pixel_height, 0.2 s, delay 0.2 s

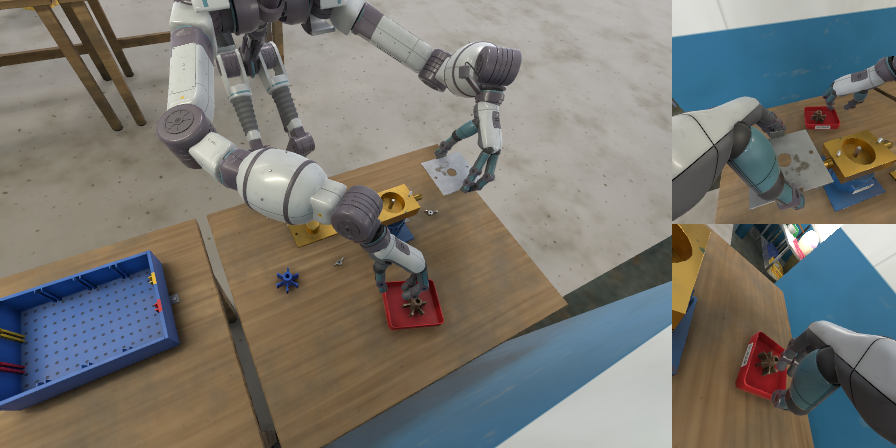R 213 723 266, 2 94 -35, 99 -6 -12, 34, tips 21 31 153, 34 85 155, 9 85 154. L 372 613 560, -38 90 -19, -43 1 90, 107, tips 21 4 153, 33 -124 156, 9 -123 155. Base. Camera 823, 8 85 51, 100 -10 0

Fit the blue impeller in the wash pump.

R349279095501493500500t500499500i500500500m500500500 L454166211500500500485t502473502i499514503m501515500 B500500500
